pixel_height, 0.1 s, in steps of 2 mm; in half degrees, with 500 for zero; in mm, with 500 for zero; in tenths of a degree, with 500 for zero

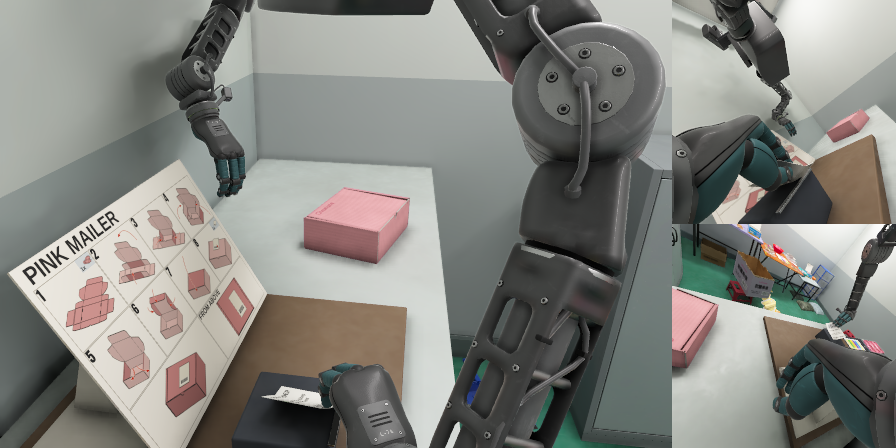R -213 363 1008, -5 100 5, 68 7 -73, 13, tips 15 33 124, 21 61 125, 4 62 125, -13 62 122. L 24 428 468, -27 65 71, 23 76 -60, 0, tips 16 -42 123, 21 -53 125, 4 -54 125, -12 -55 121. Base. Camera 1358, 1 40 92, 100 -1 0

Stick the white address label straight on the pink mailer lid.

R227186498500500500501t500500500i500500500m500501500r500500500 L351388476500500500500t501491497i499508497m500502499r499500500 B500500500
